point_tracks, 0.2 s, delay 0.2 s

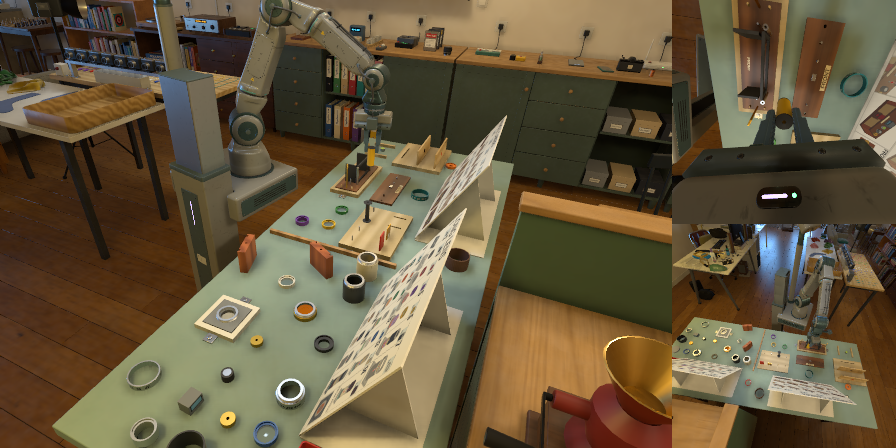R 117 -246 1355, -2 84 54, 98 13 -17, 24. Base. Camera 680, 2 -84 -54
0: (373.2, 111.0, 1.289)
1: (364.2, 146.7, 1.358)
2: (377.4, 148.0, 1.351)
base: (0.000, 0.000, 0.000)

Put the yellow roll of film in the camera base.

0: (370.6, 95.0, 1.359)
1: (365.3, 130.0, 1.425)
2: (371.1, 130.5, 1.422)
